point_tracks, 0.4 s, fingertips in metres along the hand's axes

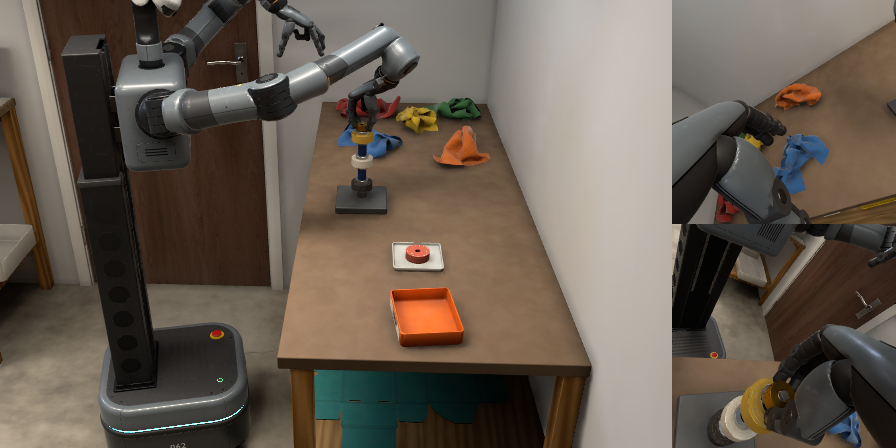R 71 -262 1923, 1 87 50, -77 -32 56, 24, tips 17 26 123, 25 67 125, 6 67 124, -13 42 57. L -102 -495 2102, 0 87 48, -98 9 -16, 96, tips 17 13 122, 29 -106 123, 6 -107 125, -13 -40 67. Camera 934, 0 -88 -48
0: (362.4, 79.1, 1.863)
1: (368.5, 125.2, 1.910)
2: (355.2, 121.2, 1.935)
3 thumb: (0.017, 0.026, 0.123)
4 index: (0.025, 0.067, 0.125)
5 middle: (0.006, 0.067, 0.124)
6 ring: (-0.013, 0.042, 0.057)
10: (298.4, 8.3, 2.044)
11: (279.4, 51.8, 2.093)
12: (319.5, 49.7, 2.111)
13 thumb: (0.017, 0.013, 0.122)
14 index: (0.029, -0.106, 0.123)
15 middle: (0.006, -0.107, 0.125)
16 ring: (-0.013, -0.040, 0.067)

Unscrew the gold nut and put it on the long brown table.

0: (362.8, 78.3, 1.863)
1: (367.4, 123.3, 1.917)
2: (357.0, 121.8, 1.927)
3 thumb: (0.019, 0.046, 0.117)
4 index: (0.024, 0.054, 0.121)
5 middle: (0.006, 0.057, 0.120)
6 ring: (-0.013, 0.042, 0.058)
10: (298.5, 8.3, 2.044)
11: (279.5, 51.9, 2.093)
12: (319.5, 49.8, 2.111)
